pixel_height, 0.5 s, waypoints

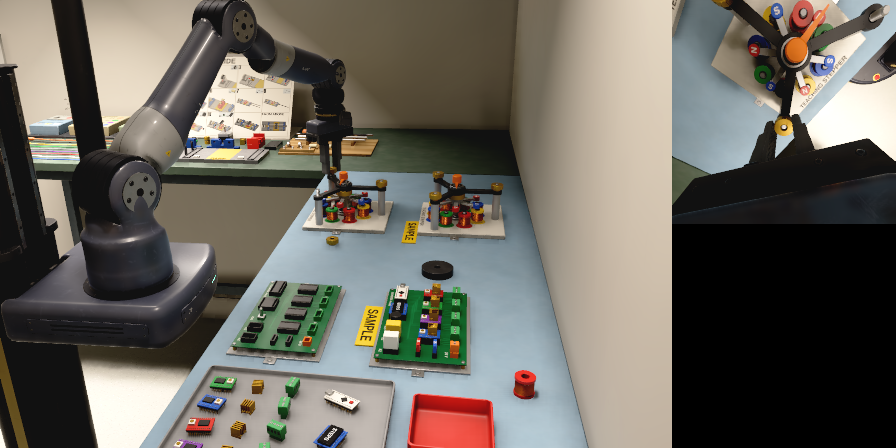R -25 442 1492, 1 100 0, -73 1 -69, 24. Base. Camera 540, -1 37 93, 100 3 0

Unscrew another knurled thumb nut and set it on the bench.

R330167098499364500476 B500500500
